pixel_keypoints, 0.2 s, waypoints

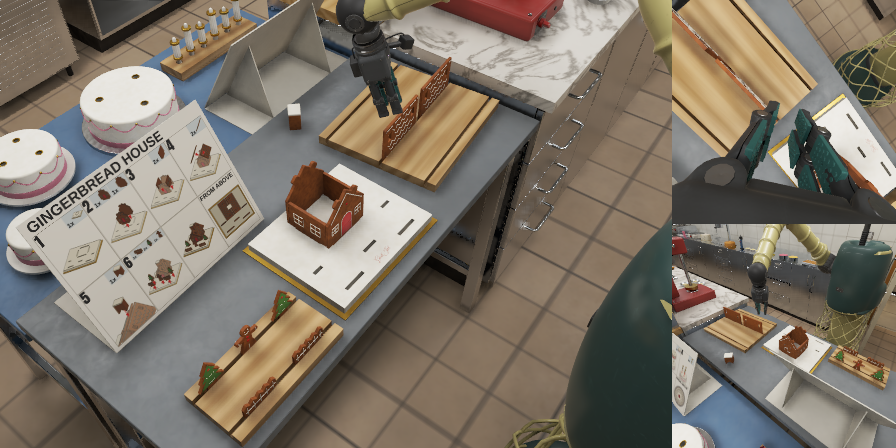R 114 -261 1392, 31 62 72, -4 76 -64, 24. Camera 1082, -1 -65 -76

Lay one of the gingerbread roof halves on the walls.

R542236509558299503553318504
